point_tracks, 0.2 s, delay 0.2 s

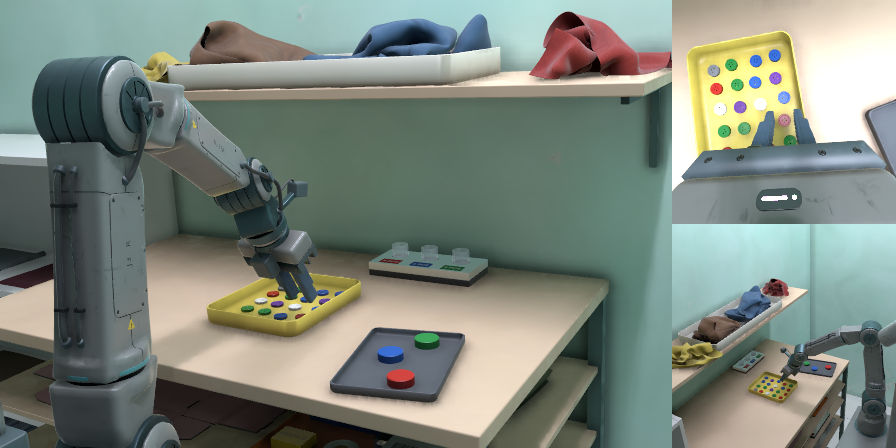R -56 108 1258, 35 73 59, 80 9 -59, 27. Base. Camera 451, -6 -97 -24
0: (269.6, 236.8, 1.187)
1: (288.4, 288.8, 1.271)
2: (311.3, 293.0, 1.244)
base: (0.000, 0.000, 0.000)

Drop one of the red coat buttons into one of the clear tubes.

0: (270.6, 237.9, 1.190)
1: (289.1, 289.9, 1.274)
2: (312.0, 294.2, 1.246)
